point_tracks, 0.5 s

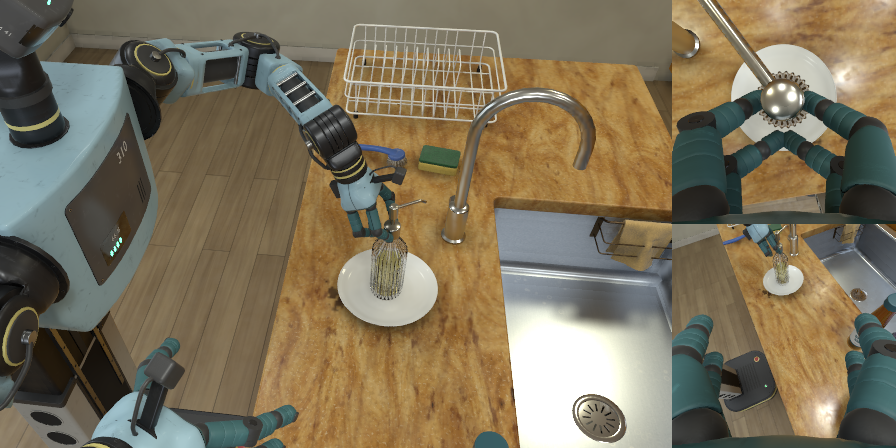R -109 162 533, 36 -12 93, 87 40 -28, 112, tips 19 -66 131, 19 66 131, -19 66 131, -19 -66 131. L 83 11 1043, 42 72 56, -29 69 -67, 24, tips 18 19 130, 19 -20 131, -19 -5 125, -19 5 125. Camera 925, 0 -70 -71
0: (128.4, 463.2, 0.422)
1: (161.7, 363.7, 0.551)
2: (277.4, 432.9, 0.514)
3: (0.019, -0.066, 0.131)
4: (0.019, 0.066, 0.131)
5: (-0.019, 0.066, 0.131)
6: (-0.019, -0.066, 0.131)
10: (354.3, 178.7, 0.976)
11: (377.7, 237.4, 1.029)
12: (383.4, 220.8, 1.058)
13: (0.018, 0.019, 0.130)
14: (0.019, -0.020, 0.131)
15: (-0.019, -0.005, 0.125)
16: (-0.019, 0.005, 0.125)

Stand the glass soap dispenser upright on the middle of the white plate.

0: (129.3, 462.9, 0.422)
1: (162.5, 363.6, 0.551)
2: (278.1, 432.7, 0.514)
10: (354.5, 177.8, 0.975)
11: (376.7, 240.1, 1.022)
12: (384.6, 216.8, 1.062)
13: (0.019, 0.031, 0.131)
14: (0.019, -0.032, 0.131)
15: (-0.019, -0.022, 0.129)
16: (-0.019, 0.022, 0.129)
